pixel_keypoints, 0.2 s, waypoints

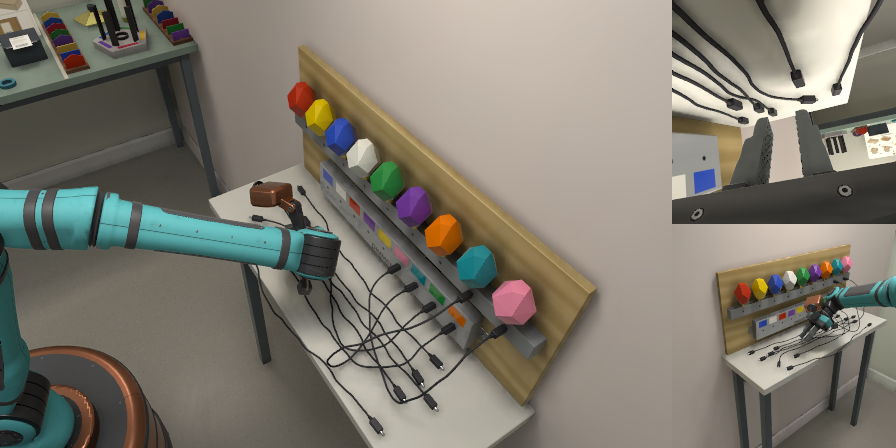R -107 34 1169, -31 -10 95, -92 28 -27, 22. Camera 1761, 0 -69 -72

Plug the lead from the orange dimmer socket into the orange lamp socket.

R458524528450512524433521521
